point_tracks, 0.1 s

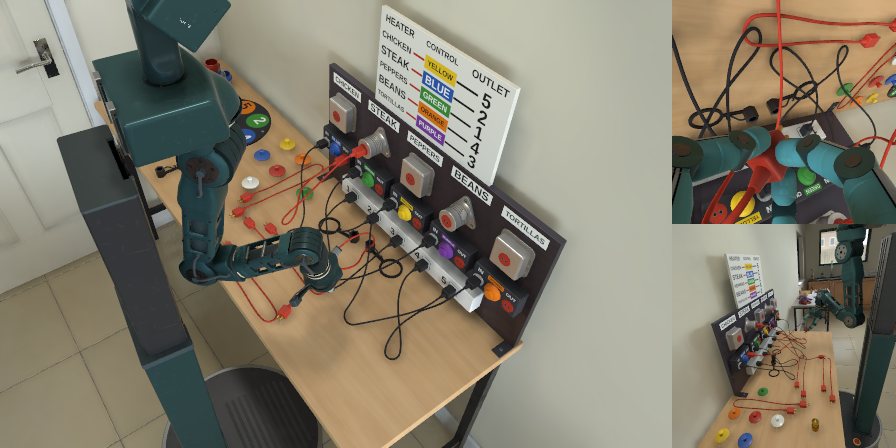R -31 103 1412, 3 -4 100, -34 -94 -2, 13, tips 0 -20 151, 2 1 149, -19 11 151. Base. Camera 1308, 1 -68 -73
0: (319.8, 270.2, 1.292)
1: (325.0, 270.6, 1.412)
2: (320.5, 258.2, 1.411)
3: (0.000, -0.020, 0.151)
4: (0.002, 0.001, 0.149)
5: (-0.019, 0.011, 0.151)
base: (0.000, 0.000, 0.000)

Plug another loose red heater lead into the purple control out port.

0: (323.5, 278.5, 1.280)
1: (335.1, 275.4, 1.398)
2: (334.0, 267.3, 1.397)
3: (0.000, 0.001, 0.141)
4: (-0.016, -0.009, 0.135)
5: (0.006, -0.005, 0.135)
